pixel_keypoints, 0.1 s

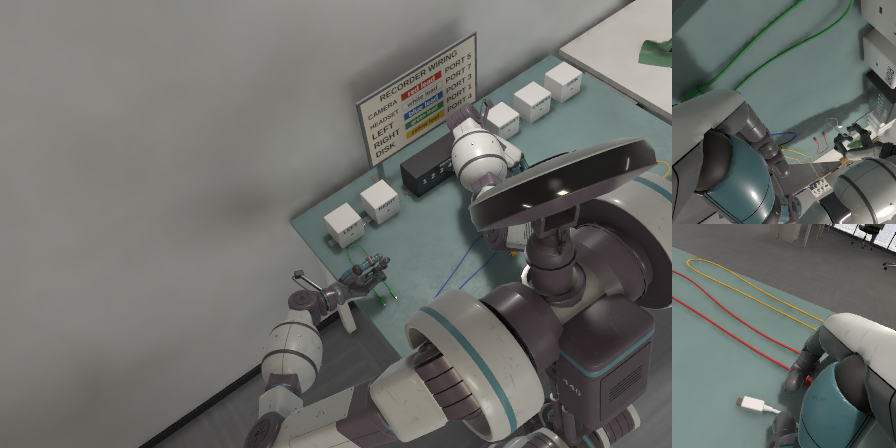R 564 -174 1938, 43 41 80, 61 52 -59, 12, tips 24 36 133, 26 81 135, 9 54 93. L 124 103 1695, 71 -67 -21, -52 -31 -79, 11, tips 21 -36 153, 23 -80 155, 9 -54 93. Base. Camera 1560, -19 -59 -79

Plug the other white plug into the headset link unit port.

R672391505675415506684424503t500499501i500501500m500500500 L513595500542551502545555498t500499500m500500500 B500500500
